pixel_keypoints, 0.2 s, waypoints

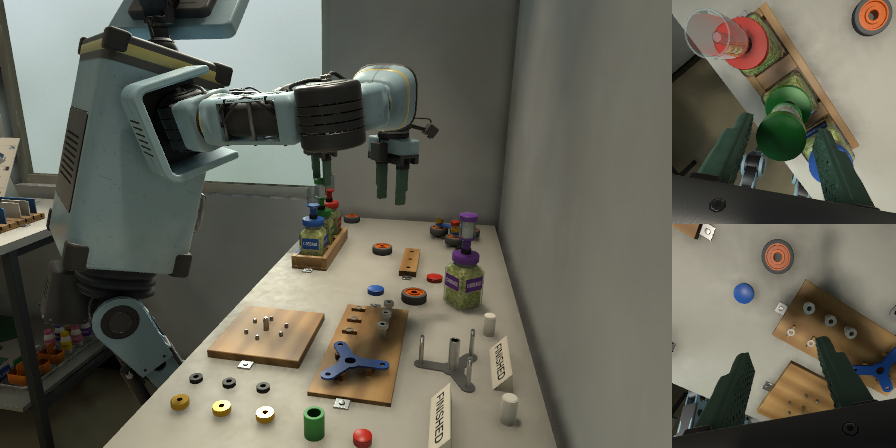R 114 -59 1037, -1 96 29, 51 25 -82, 53. L -40 -128 1397, 4 90 42, 48 35 -80, 52. Base. Camera 494, 0 -96 -28

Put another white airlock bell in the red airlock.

R574390485563471484578483487 L482360499490428499478417499 B500500500
